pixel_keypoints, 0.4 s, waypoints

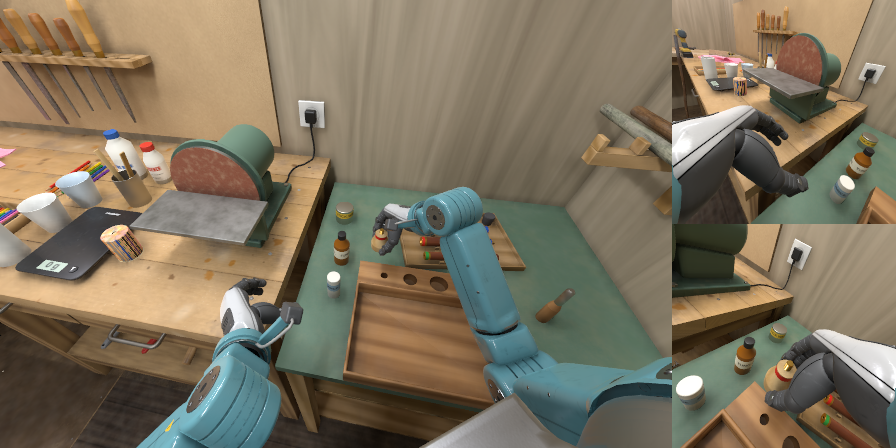R 105 42 627, -30 70 65, -8 -69 72, 35, tips 15 21 124, 22 71 125, 4 70 125. L -106 128 470, 39 4 92, 85 36 -37, 63, tips 15 -8 125, 21 -86 126, 4 -86 125. Base. Head -22 44. Camera 599, 0 -72 -69

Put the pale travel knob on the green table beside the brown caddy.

R526509395513585396503566378t501519495i499487497m500494498 L386635500459625498421590502t500500500i500500500m500500500 B500500500
